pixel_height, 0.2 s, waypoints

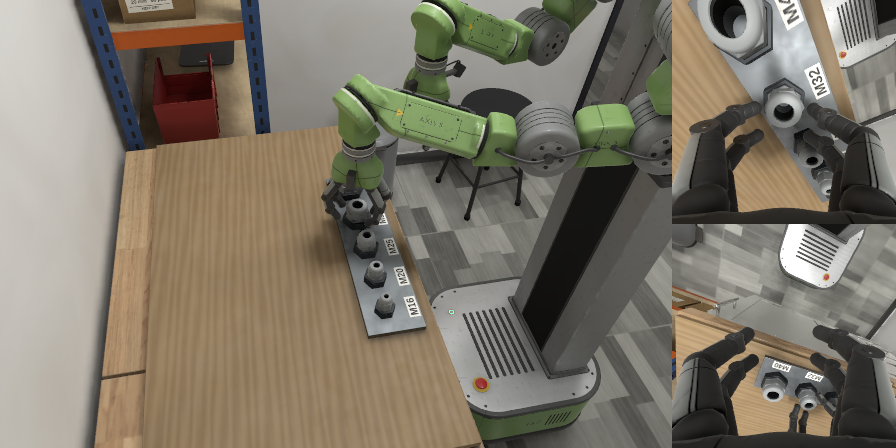R 186 700 942, 0 100 0, 56 0 -83, 65, tips 18 -40 147, 18 40 147, -18 40 147, -18 -40 147. L 46 766 768, 0 100 0, 95 0 -31, 50, tips 18 33 147, 18 -33 147, -18 -32 146, -18 33 146. Base. Camera 832, 1 72 69, 100 -1 0

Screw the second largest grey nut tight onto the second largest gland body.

R420131133500500500499t500500500i500500500m500501500 L359211066500442500499t500500500i500500500m500500500r500500500 B500500500
